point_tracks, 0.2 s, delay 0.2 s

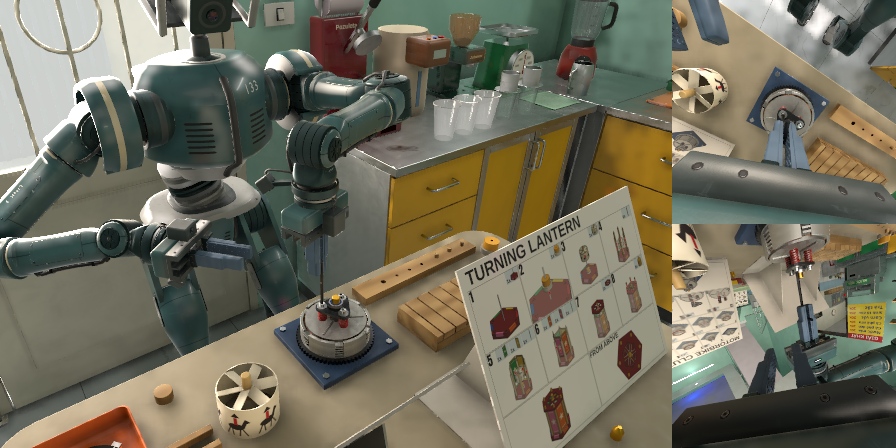R -149 52 783, 97 13 -22, 25 -48 84, 22. L -31 67 817, 0 86 52, 58 -42 70, 5. Base. Camera 1456, 1 -86 -51
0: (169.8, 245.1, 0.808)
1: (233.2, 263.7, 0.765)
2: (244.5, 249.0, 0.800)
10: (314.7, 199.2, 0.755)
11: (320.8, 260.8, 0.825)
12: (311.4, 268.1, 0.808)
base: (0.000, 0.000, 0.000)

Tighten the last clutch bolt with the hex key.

0: (169.7, 245.0, 0.808)
1: (233.1, 263.8, 0.765)
2: (244.4, 249.0, 0.800)
10: (315.2, 199.3, 0.754)
11: (320.1, 261.7, 0.823)
12: (312.0, 267.3, 0.810)
